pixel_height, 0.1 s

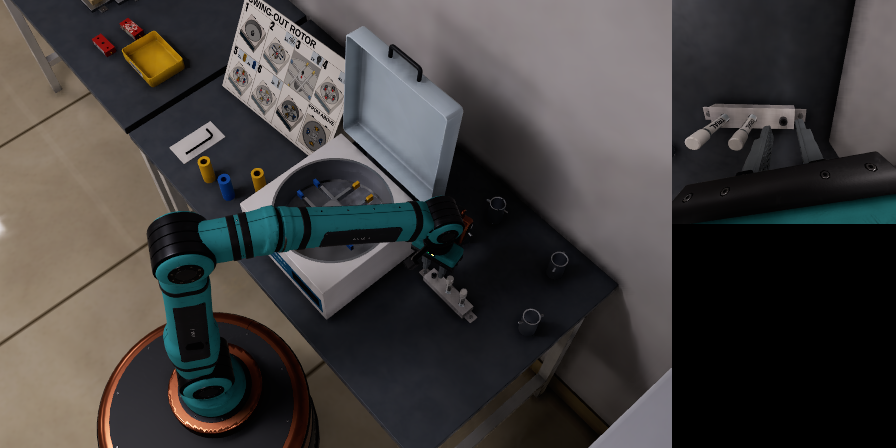R 149 1644 848, -1 100 0, -81 0 59, 32. Base. Camera 1709, -4 86 51, 100 5 0

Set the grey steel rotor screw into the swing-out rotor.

R433273039500499500500
